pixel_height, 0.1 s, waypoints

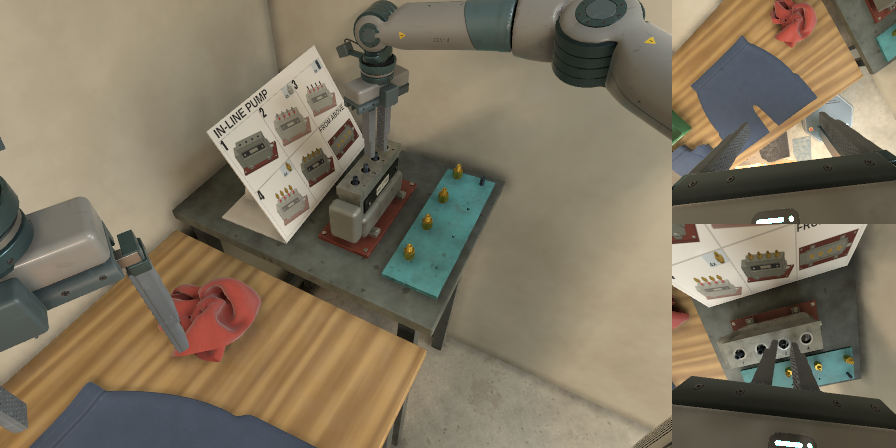R 58 576 776, 0 100 0, 80 0 61, 24. L -227 358 171, 0 100 0, 87 0 50, 128. Base. Camera 752, -4 72 69, 100 5 0

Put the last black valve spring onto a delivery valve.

R400134199500533500500 L098372394500500500500 B500500500
